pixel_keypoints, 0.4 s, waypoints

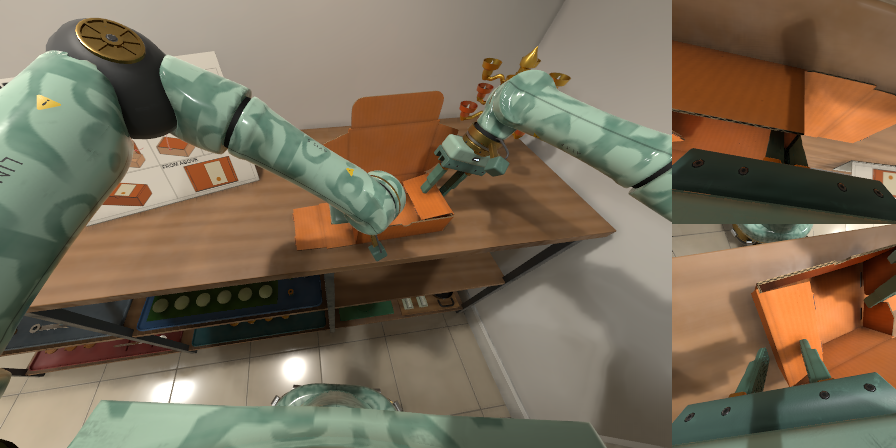R 235 -83 531, -33 58 74, -93 -10 -34, 44. L 36 -27 531, -8 2 100, -99 12 -8, 3. Base. Head 2 54. Camera 445, 0 -59 -81

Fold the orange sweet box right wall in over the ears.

R624419489605455523584457553 L524475501512483501518482500 B500500500 E500500
